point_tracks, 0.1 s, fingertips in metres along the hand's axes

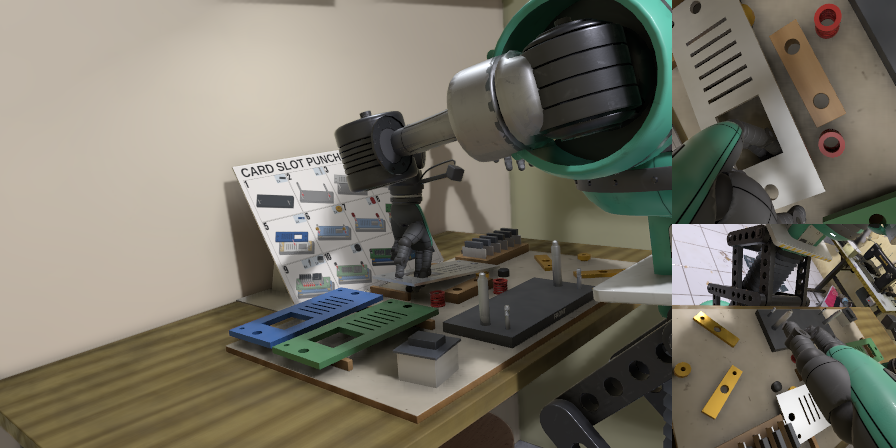R 392 -116 1374, 10 98 18, -10 19 -98, 30, tips 56 104 74, 27 143 97, 5 153 102, -18 142 101, -40 123 85. L 126 96 1157, -33 86 -39, -50 -51 -70, 41, tips 15 -25 124, 24 -78 125, 7 -83 126, -10 -41 57, -22 -41 52. Base. Camera 1178, -9 -98 -18
0: (514.0, 112.9, 1.353)
1: (514.8, 168.0, 1.399)
2: (519.0, 170.3, 1.350)
3 thumb: (0.056, 0.104, 0.074)
4 index: (0.027, 0.143, 0.097)
5 middle: (0.005, 0.153, 0.102)
6 ring: (-0.018, 0.142, 0.101)
7 little: (-0.040, 0.123, 0.085)
10: (423.1, 219.3, 1.203)
11: (397.5, 268.5, 1.135)
12: (411.8, 283.5, 1.178)
13 thumb: (0.015, -0.025, 0.124)
14 index: (0.024, -0.078, 0.125)
15 middle: (0.007, -0.083, 0.126)
16 ring: (-0.010, -0.041, 0.057)
17 little: (-0.022, -0.041, 0.052)
base: (0.000, 0.000, 0.000)

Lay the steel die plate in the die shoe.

0: (514.0, 112.6, 1.352)
1: (514.8, 167.7, 1.398)
2: (519.0, 170.1, 1.349)
4 index: (0.027, 0.143, 0.096)
6 ring: (-0.017, 0.145, 0.098)
7 little: (-0.039, 0.123, 0.085)
10: (422.7, 220.4, 1.203)
11: (396.3, 267.9, 1.132)
12: (410.8, 284.6, 1.176)
13 thumb: (0.015, -0.021, 0.124)
14 index: (0.024, -0.079, 0.125)
15 middle: (0.007, -0.080, 0.125)
17 little: (-0.021, -0.041, 0.052)
